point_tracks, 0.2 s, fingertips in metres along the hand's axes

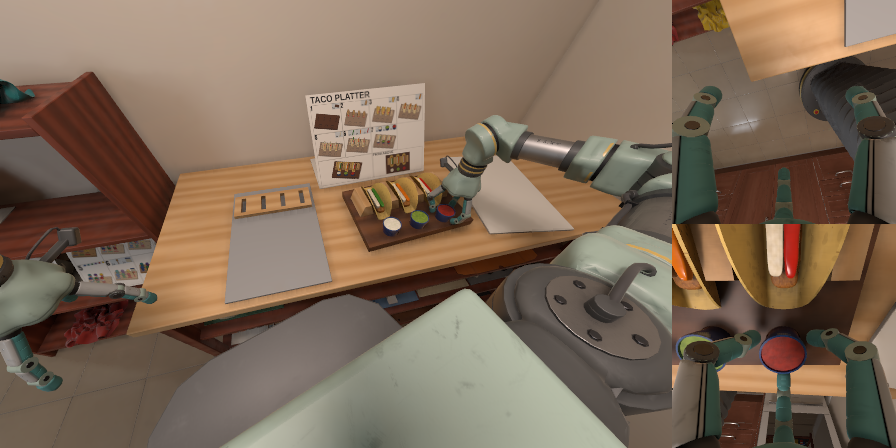R 336 -40 682, -1 64 77, 98 18 -14, 59, tips 0 -38 146, 33 19 146, -32 18 146. L -400 160 367, 0 64 77, 88 -37 31, 142, tips 0 82 147, 71 -41 147, -71 -41 147. Base. Head -29 50. Camera 554, 0 -64 -77
0: (463.2, 178.7, 0.589)
1: (432.1, 207.6, 0.687)
2: (459.2, 212.0, 0.677)
3 thumb: (0.000, -0.038, 0.146)
4 index: (0.033, 0.019, 0.146)
5 middle: (-0.032, 0.018, 0.146)
10: (8.6, 291.0, 0.275)
11: (146.9, 297.1, 0.392)
12: (26.5, 347.4, 0.342)
13 thumb: (0.000, 0.082, 0.147)
14 index: (0.071, -0.041, 0.147)
15 middle: (-0.071, -0.041, 0.147)
base: (0.000, 0.000, 0.000)
head: (-0.502, 0.878)

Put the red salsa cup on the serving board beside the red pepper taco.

0: (466.0, 172.9, 0.575)
1: (432.6, 203.1, 0.674)
2: (462.9, 207.8, 0.662)
3 thumb: (0.000, -0.044, 0.146)
4 index: (0.038, 0.022, 0.146)
5 middle: (-0.038, 0.021, 0.146)
10: (8.5, 291.0, 0.275)
11: (146.8, 297.0, 0.392)
12: (26.6, 347.3, 0.342)
